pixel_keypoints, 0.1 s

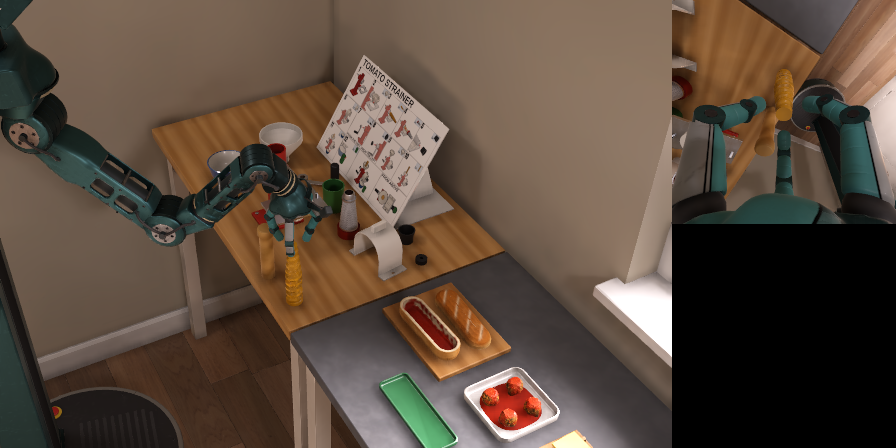R -97 37 1997, 0 77 63, -89 29 -36, 50, tips 0 -33 152, 29 17 153, -29 16 152. Base. Camera 2335, 0 -78 -63

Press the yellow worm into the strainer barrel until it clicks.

R454470506472525507440540505t500500500i500500500m500500500 B500500500
